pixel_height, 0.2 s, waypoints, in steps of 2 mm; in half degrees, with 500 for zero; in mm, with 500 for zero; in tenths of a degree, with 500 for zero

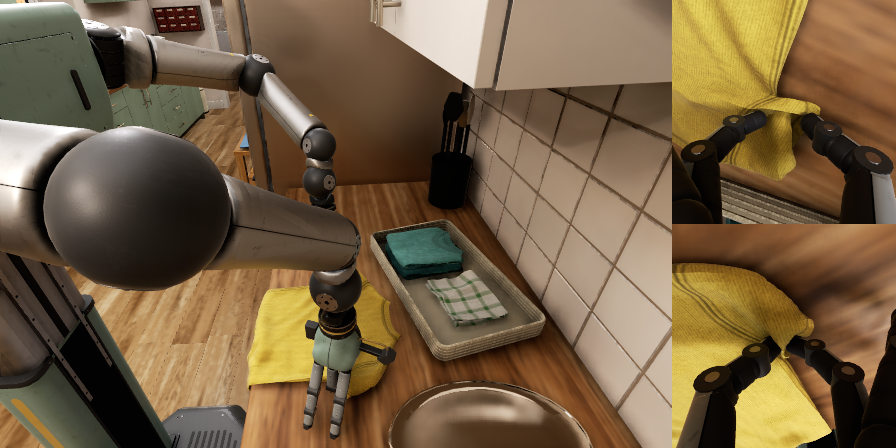R -16 595 390, 0 100 1, -36 1 -93, 1, tips 0 -11 145, 23 90 139, 0 8 147, -23 92 138. L -35 590 677, 8 97 -25, -30 26 92, 28, tips 0 24 145, 23 -102 129, 0 -23 146, -23 -102 129. Base. Camera 1524, -2 55 84, 100 4 0

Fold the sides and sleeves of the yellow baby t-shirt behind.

R340378465500500500499t500511496i500497502m500484493r500496503 L331273465500500500509t500509502i500500499m500500500r500500499 B500500500
